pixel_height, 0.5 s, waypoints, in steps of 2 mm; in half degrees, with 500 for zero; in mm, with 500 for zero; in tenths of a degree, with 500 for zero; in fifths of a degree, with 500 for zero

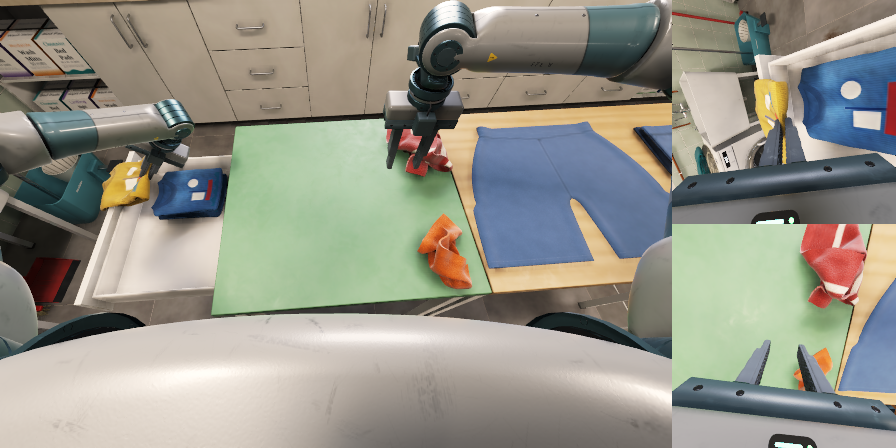R 155 470 396, 0 100 0, 100 0 0, 50. L -559 620 477, -69 72 -5, 72 69 5, 6. Base. Head 0 63. Camera 1468, 0 89 45, 100 0 0

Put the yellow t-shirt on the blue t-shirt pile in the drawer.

R402161499 L165174417500500502499 B500500500
